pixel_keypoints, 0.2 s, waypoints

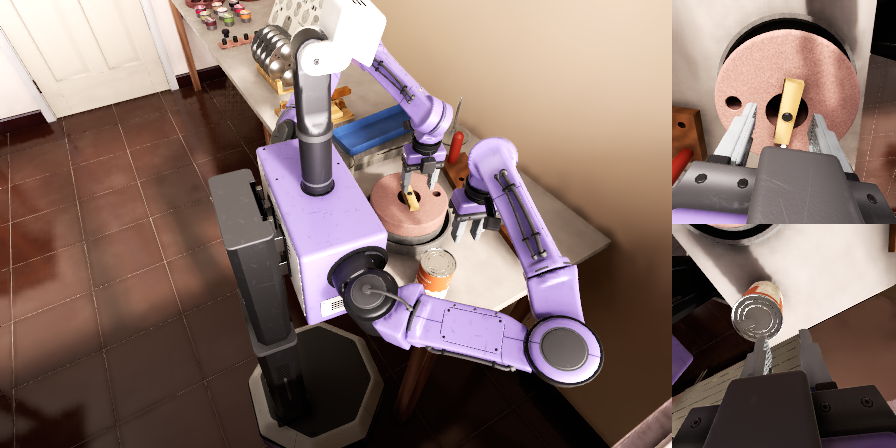R 284 22 875, 1 66 75, 99 -12 10, 33. L 215 -103 1050, 1 66 75, -99 13 -10, 59. Base. Camera 886, 0 -66 -75

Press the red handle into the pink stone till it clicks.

R642455501 L599354519577413517604408517
